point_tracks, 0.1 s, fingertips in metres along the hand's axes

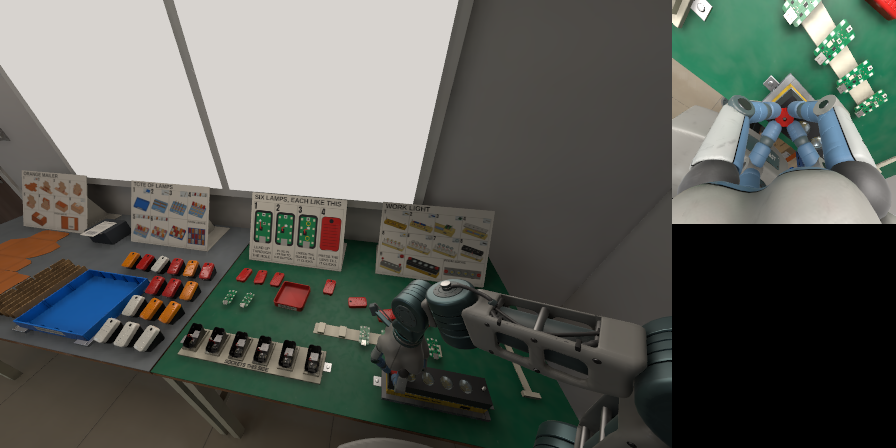R 149 363 561, 0 82 57, 99 9 -14, 19, tips 0 -19 157, 20 0 158, 0 20 157, -19 0 157. Base. Camera 711, 0 -82 -57
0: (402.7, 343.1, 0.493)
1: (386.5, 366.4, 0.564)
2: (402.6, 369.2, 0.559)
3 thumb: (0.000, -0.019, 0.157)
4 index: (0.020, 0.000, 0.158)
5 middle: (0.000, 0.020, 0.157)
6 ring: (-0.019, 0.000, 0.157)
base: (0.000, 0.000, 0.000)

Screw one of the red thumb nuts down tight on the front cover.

0: (402.7, 343.2, 0.493)
1: (389.6, 367.2, 0.563)
2: (399.4, 368.4, 0.561)
3 thumb: (0.000, -0.004, 0.149)
4 index: (-0.004, 0.000, 0.143)
5 middle: (0.000, -0.004, 0.143)
6 ring: (0.004, 0.000, 0.144)
